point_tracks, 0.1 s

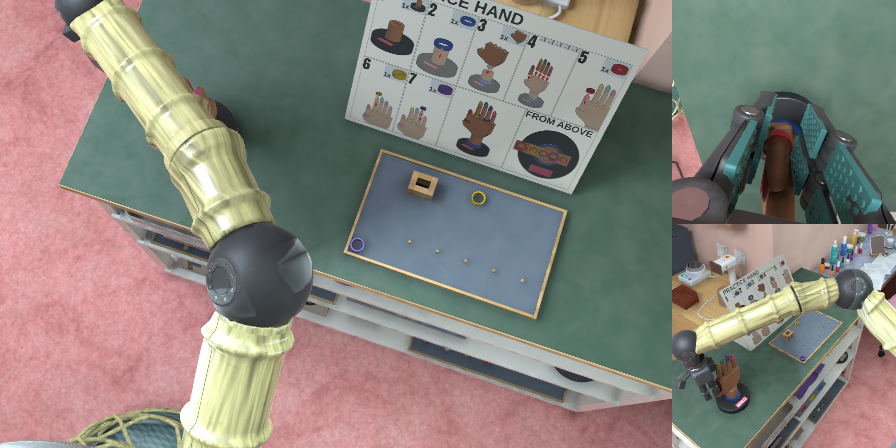R -314 -227 1302, 8 31 95, 61 -76 20, 25. Camera 1343, 0 -27 -96
0: (115.6, 43.9, 1.188)
1: (131.7, 92.7, 1.297)
2: (150.0, 72.5, 1.306)

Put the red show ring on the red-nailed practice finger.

0: (117.6, 46.5, 1.196)
1: (133.7, 93.9, 1.306)
2: (150.5, 75.5, 1.314)
